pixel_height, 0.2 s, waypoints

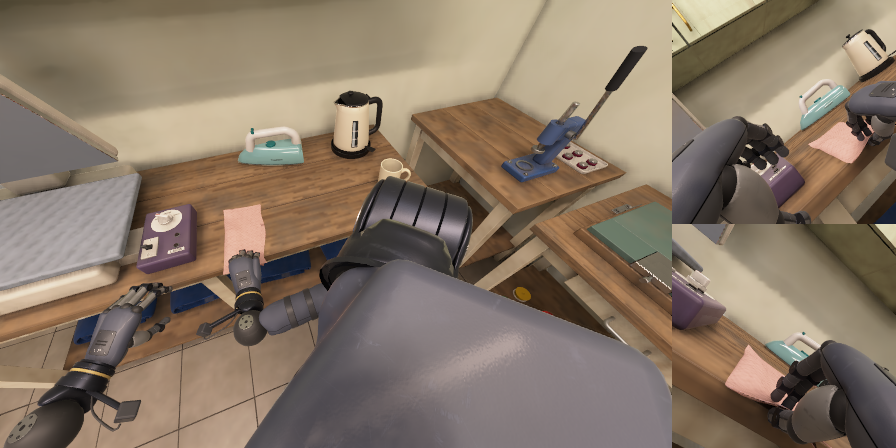R -275 603 309, -24 71 67, -24 -71 67, 3, tips 15 37 125, 21 56 125, 4 54 126, -13 50 122, -28 54 110. L -396 527 159, 6 74 67, -7 67 -74, 60, tips 15 -9 124, 21 -84 125, 4 -84 125, -12 -85 121, -28 -87 109. Camera 618, 0 80 60, 100 0 0

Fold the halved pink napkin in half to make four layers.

R243262014500500500497t500507499i500495500m500493499r500497499l500495500 L163305091500500500501t500500500i500499500m500500500r500500500l500500500
